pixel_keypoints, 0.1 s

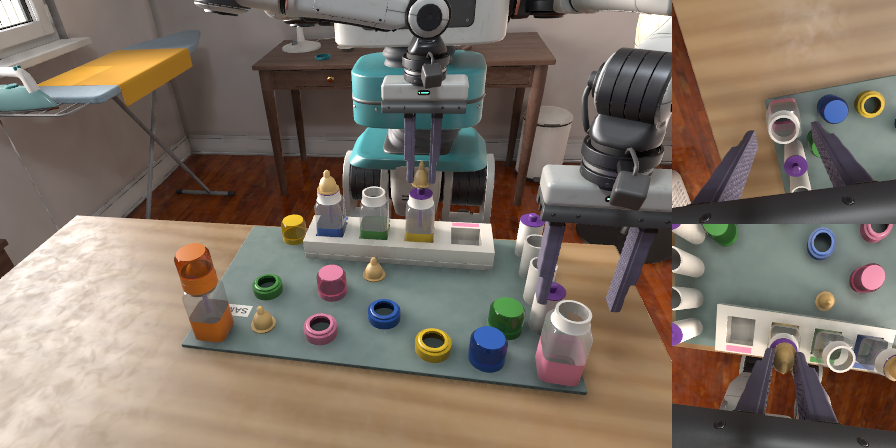R 149 -86 795, 7 83 56, -98 -5 21, 25. L 298 87 562, 7 83 55, -97 -7 24, 70. Base. Camera 558, -7 -83 -56

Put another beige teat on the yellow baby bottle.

R587330504595430505572429503 L761491507 B500500500
